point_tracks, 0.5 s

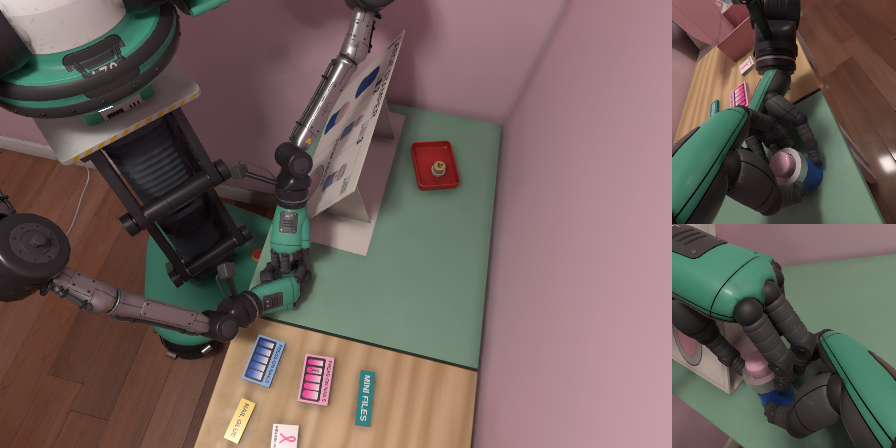R -107 87 988, 1 -44 90, 100 3 0, 31, tips 16 23 124, 24 69 125, 6 69 125, -10 43 56, -22 41 51. L -107 62 957, -3 45 89, 9 -89 45, 36, tips 16 -20 124, 24 -70 125, 6 -71 125, -10 -42 57, -22 -41 51. Base. Camera 939, 2 -46 -89
0: (279.0, 295.2, 0.880)
1: (274.1, 262.8, 0.988)
2: (297.5, 263.4, 0.988)
3: (0.016, 0.023, 0.124)
4: (0.024, 0.069, 0.125)
5: (0.006, 0.069, 0.125)
6: (-0.010, 0.043, 0.056)
7: (-0.022, 0.041, 0.051)
10: (279.5, 227.1, 0.850)
11: (285.8, 240.5, 0.970)
12: (282.2, 264.8, 0.945)
13: (0.016, -0.020, 0.124)
14: (0.024, -0.070, 0.125)
15: (0.006, -0.071, 0.125)
16: (-0.010, -0.042, 0.057)
17: (-0.022, -0.041, 0.051)
base: (0.000, 0.000, 0.000)

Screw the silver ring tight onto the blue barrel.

0: (278.7, 295.3, 0.883)
1: (276.9, 263.1, 0.990)
2: (293.5, 263.5, 0.991)
3: (0.017, 0.052, 0.115)
4: (0.022, 0.053, 0.120)
5: (0.005, 0.056, 0.120)
7: (-0.021, 0.040, 0.052)
10: (280.6, 227.5, 0.851)
11: (287.2, 239.3, 0.972)
12: (282.5, 266.7, 0.943)
13: (0.016, -0.015, 0.124)
14: (0.024, -0.074, 0.125)
15: (0.006, -0.075, 0.125)
16: (-0.010, -0.041, 0.058)
17: (-0.022, -0.041, 0.053)
